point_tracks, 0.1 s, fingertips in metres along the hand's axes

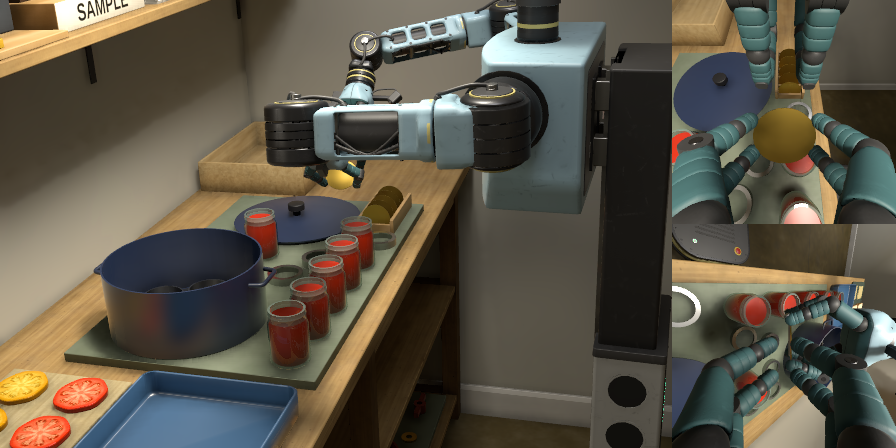R 25 -153 1820, -17 92 -34, -26 -38 -89, 12, tips 19 -14 131, 19 14 131, -19 14 131, -19 -14 131. L 10 -98 1785, 26 38 89, 95 6 -31, 50, tips 19 34 131, 19 -32 131, -19 -32 131, -19 33 131. Base. Camera 777, -6 -93 -37
0: (357.4, 93.5, 1.861)
1: (349.5, 149.9, 1.834)
2: (345.5, 142.7, 1.806)
3 thumb: (0.019, -0.014, 0.131)
4 index: (0.019, 0.014, 0.131)
5 middle: (-0.019, 0.014, 0.131)
6 ring: (-0.019, -0.014, 0.131)
10: (323.0, 145.1, 1.678)
11: (357.1, 173.7, 1.774)
12: (322.8, 172.2, 1.796)
13 thumb: (0.019, 0.034, 0.131)
14 index: (0.019, -0.032, 0.131)
15 middle: (-0.019, -0.032, 0.131)
16 ring: (-0.019, 0.033, 0.131)
base: (0.000, 0.000, 0.000)

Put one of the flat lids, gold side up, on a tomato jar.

0: (366.3, 71.5, 1.902)
1: (361.5, 129.0, 1.893)
2: (357.6, 124.2, 1.864)
3 thumb: (0.019, -0.014, 0.130)
10: (320.2, 147.5, 1.660)
11: (353.2, 179.3, 1.754)
12: (320.4, 177.7, 1.775)
13 thumb: (0.019, 0.034, 0.130)
14 index: (0.019, -0.029, 0.131)
15 middle: (-0.019, -0.029, 0.131)
16 ring: (-0.019, 0.029, 0.131)
